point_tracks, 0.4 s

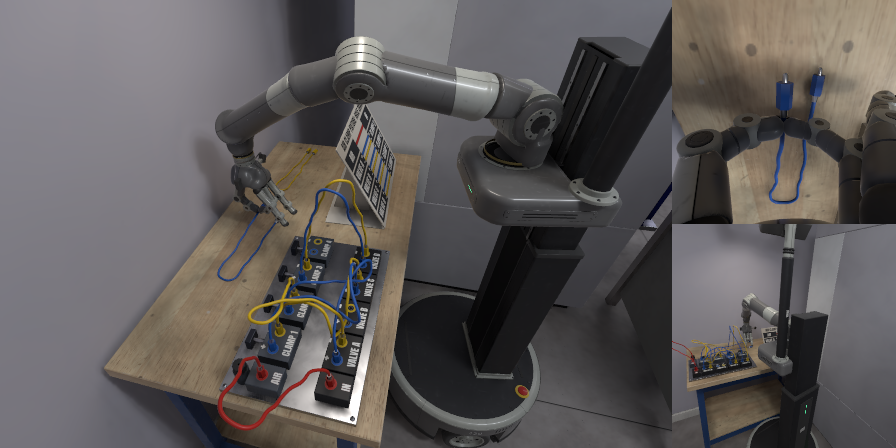R -240 -40 1121, 9 77 63, 94 15 -32, 0, tips 0 -12 159, 30 103 174, 0 9 161, -30 102 174. Base. Camera 747, -2 -76 -65
0: (249.2, 177.5, 1.045)
1: (255.7, 209.7, 1.124)
2: (261.3, 210.5, 1.118)
3: (0.000, -0.012, 0.159)
4: (0.030, 0.103, 0.174)
5: (0.000, 0.009, 0.161)
6: (-0.030, 0.102, 0.174)
base: (0.000, 0.000, 0.000)

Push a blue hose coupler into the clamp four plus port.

0: (250.7, 175.6, 1.042)
1: (258.1, 209.6, 1.114)
2: (263.7, 210.1, 1.107)
3: (0.000, 0.005, 0.147)
4: (0.030, 0.108, 0.170)
5: (0.000, -0.019, 0.140)
6: (-0.030, 0.097, 0.175)
